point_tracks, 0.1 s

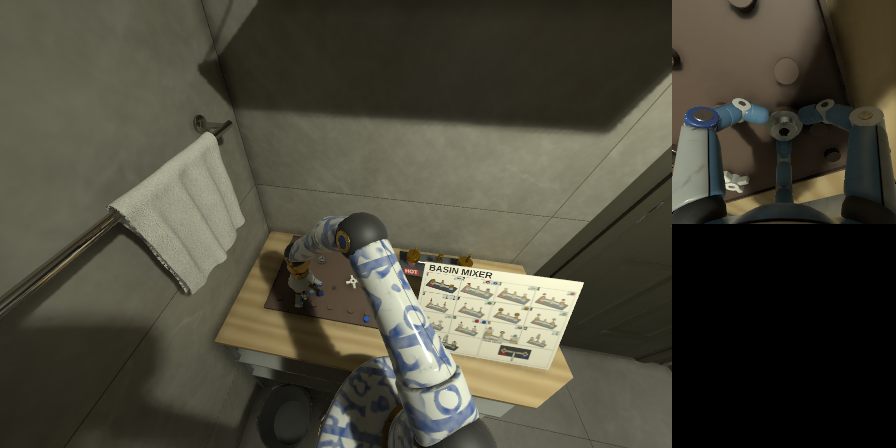R -121 269 892, 0 71 71, -94 24 -24, 35, tips 0 -26 132, 22 13 132, -21 12 132. Base. Camera 833, 0 -71 -71
0: (300.0, 276.4, 0.807)
1: (310.3, 291.5, 0.898)
2: (296.2, 295.9, 0.885)
3: (0.000, -0.026, 0.132)
4: (0.022, 0.013, 0.132)
5: (-0.021, 0.012, 0.132)
base: (0.000, 0.000, 0.000)

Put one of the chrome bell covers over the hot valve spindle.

0: (301.2, 274.2, 0.800)
1: (309.6, 290.3, 0.889)
2: (299.3, 293.5, 0.880)
3: (0.000, -0.024, 0.131)
4: (0.019, 0.011, 0.131)
5: (-0.019, 0.011, 0.131)
